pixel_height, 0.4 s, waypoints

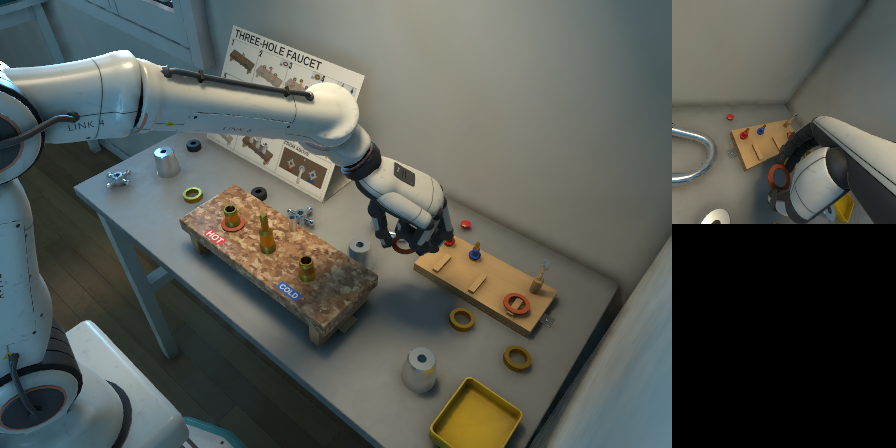R 121 641 613, 1 100 1, 99 -1 -13, 40, tips 22 35 177, 34 96 178, 9 95 178, -14 60 79, -31 60 73. Base. Camera 777, 0 70 71, 100 1 0

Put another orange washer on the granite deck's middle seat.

R330213190499507502485t500510498i499494499m500496499r500500500l500500500 B500500500
